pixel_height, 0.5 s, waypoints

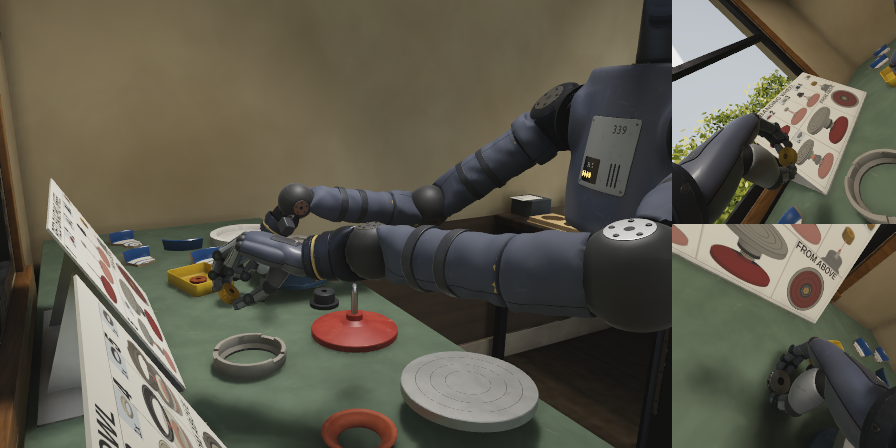R -182 419 1060, 0 100 0, -100 0 -8, 35, tips 14 20 125, 24 70 126, 6 69 125, -10 40 66, -22 39 60. L -149 281 733, -66 74 9, 69 65 -32, 22, tips 15 -27 124, 24 -64 125, 6 -63 125, -10 -43 56, -22 -42 51. Base. Camera 434, 0 24 97, 100 0 0

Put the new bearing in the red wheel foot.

R247280049500500500483t501511498i500493499m500494499r500500500l501500499 L230290152501500500486t502482495i498511497m501505499r500500500l501501501 B500500500
